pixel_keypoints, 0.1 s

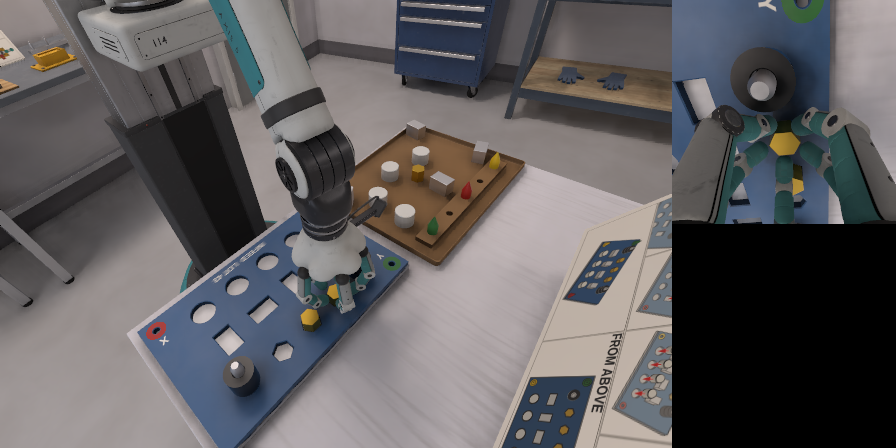R -1 106 555, 8 70 71, -24 71 -66, 33, tips 0 -25 146, 23 -7 146, 14 20 146, -14 20 145, -23 -7 146. Camera 513, -8 -70 -71

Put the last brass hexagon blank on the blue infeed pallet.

R490502461502559471493603463t500499500i501500500m501501501r499501501l499500500
